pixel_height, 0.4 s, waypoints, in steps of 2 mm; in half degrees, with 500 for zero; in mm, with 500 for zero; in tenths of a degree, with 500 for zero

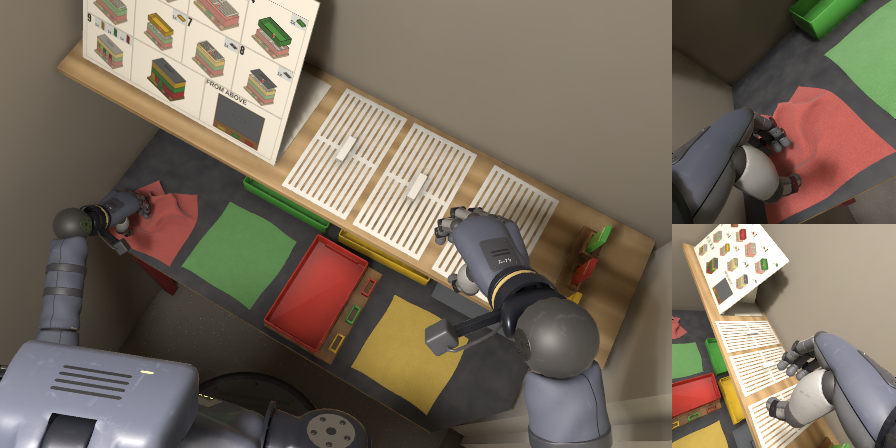R 163 727 223, -10 98 16, -19 -17 97, 37, tips 15 21 124, 21 73 126, 4 73 125, -12 74 122, -27 76 109. L -437 1352 498, -1 100 -1, -51 -1 -86, 37, tips 15 -21 124, 21 -73 126, 4 -73 126, -13 -73 122, -28 -75 109. Base. Camera 2115, 2 94 35, 100 -3 0

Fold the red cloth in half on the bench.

R362287653496462536499t500500500i500500500m500500500r500500500l500500500 L136222381500500500501t500500500i500500500m500500500r500500500l500500500
